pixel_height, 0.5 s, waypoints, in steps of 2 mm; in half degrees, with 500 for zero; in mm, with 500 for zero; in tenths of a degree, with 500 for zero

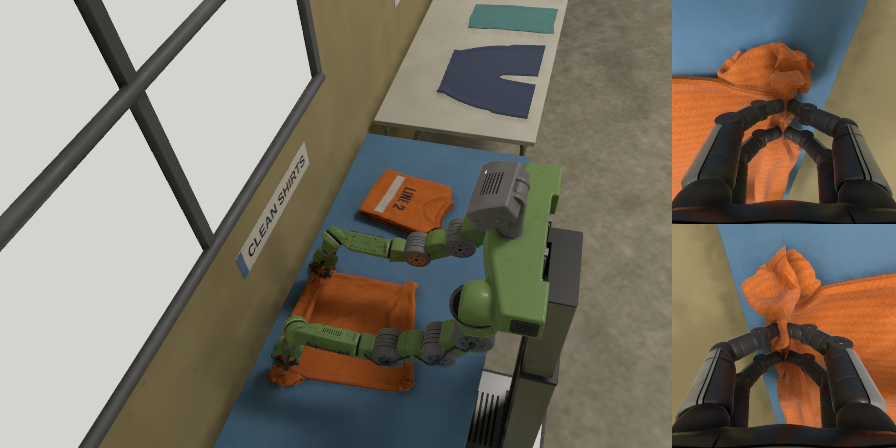R -304 1810 1303, -34 93 11, 83 35 -42, 0, tips 18 -10 144, 18 5 142, -18 8 143, -18 -8 143. L -425 1810 934, -34 93 11, -92 -36 16, 0, tips 18 9 143, 18 -6 142, -18 -9 143, -18 7 143. Base. Camera 2710, -10 76 64, 99 13 0

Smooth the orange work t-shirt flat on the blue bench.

R328276434495500485500t500527484i500465474m500463474r500537473 L294363435495500484500t500475485i500534475m500538473r500462473 B500500500
